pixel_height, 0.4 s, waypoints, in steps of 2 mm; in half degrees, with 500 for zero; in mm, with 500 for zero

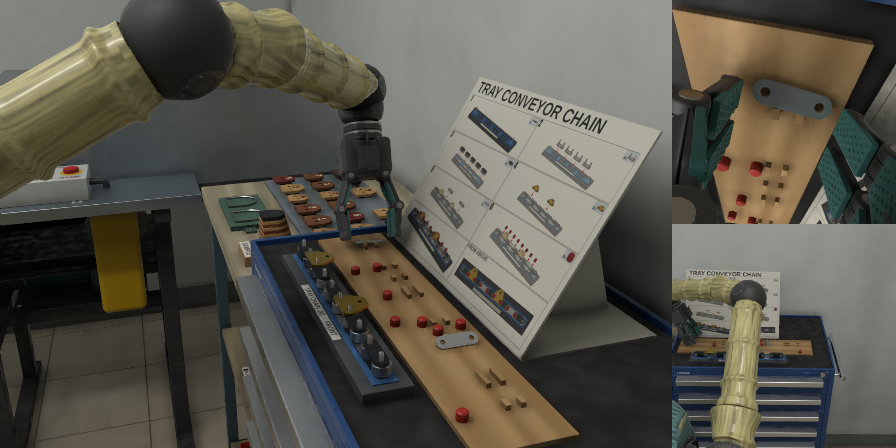R 50 403 1046, 6 91 -40, 99 0 15, 67. Camera 1400, 0 35 94, 100 1 0

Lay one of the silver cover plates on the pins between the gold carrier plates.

R369233495500500500500
